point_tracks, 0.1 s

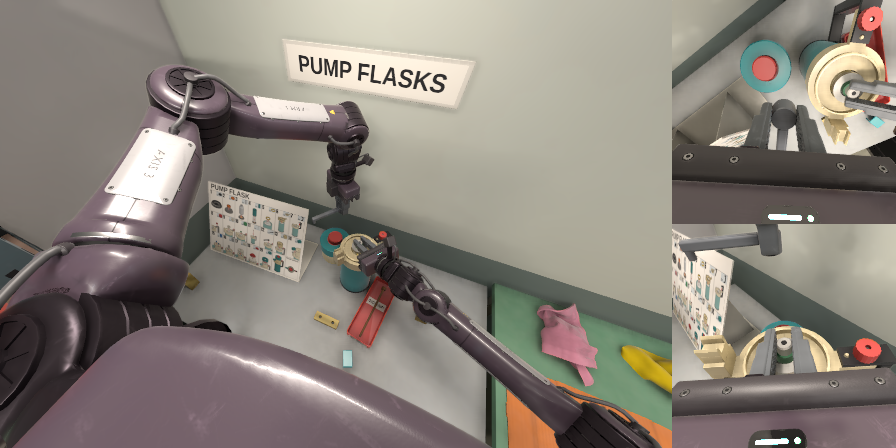R 76 56 709, -45 -42 79, 88 -38 30, 15. L 19 -52 712, 0 63 78, 48 68 -55, 25. Camera 847, 0 -63 -77
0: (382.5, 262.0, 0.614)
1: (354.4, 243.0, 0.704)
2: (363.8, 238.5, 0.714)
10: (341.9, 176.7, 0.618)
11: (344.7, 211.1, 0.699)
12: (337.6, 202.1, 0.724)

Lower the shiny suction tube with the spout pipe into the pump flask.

0: (382.4, 262.3, 0.615)
1: (351.5, 244.7, 0.701)
2: (366.5, 237.6, 0.718)
10: (341.9, 176.7, 0.618)
11: (344.0, 210.4, 0.701)
12: (338.1, 202.9, 0.721)
